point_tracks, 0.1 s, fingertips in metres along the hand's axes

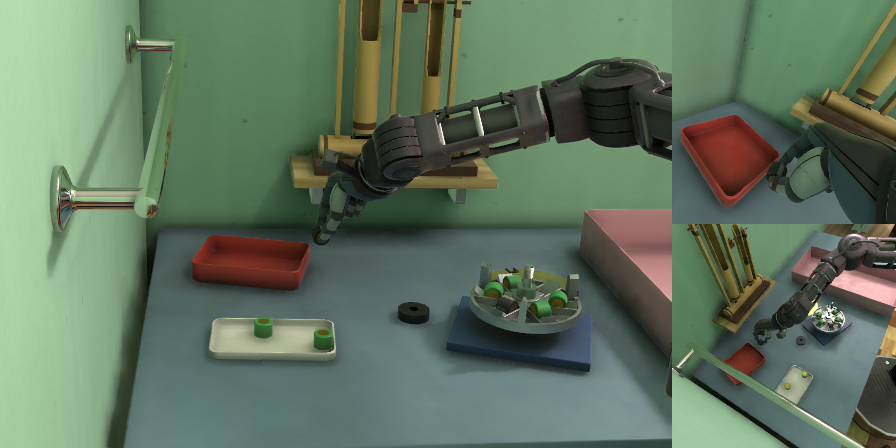R -18 8 1364, -40 84 36, -18 -46 87, 5, tips 13 28 104, 13 53 105, 6 38 53, -8 35 47, -18 35 43. Base. Camera 1373, 4 -93 -36
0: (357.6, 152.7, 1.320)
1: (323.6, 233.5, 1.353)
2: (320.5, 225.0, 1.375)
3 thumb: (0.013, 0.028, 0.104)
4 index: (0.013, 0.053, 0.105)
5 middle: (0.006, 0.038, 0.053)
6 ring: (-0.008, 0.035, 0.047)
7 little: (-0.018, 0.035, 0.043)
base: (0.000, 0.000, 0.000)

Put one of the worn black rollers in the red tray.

0: (327.5, 162.1, 1.340)
1: (288.7, 236.6, 1.379)
2: (288.2, 229.5, 1.397)
3 thumb: (0.014, 0.043, 0.099)
4 index: (0.015, 0.038, 0.100)
6 ring: (-0.008, 0.036, 0.047)
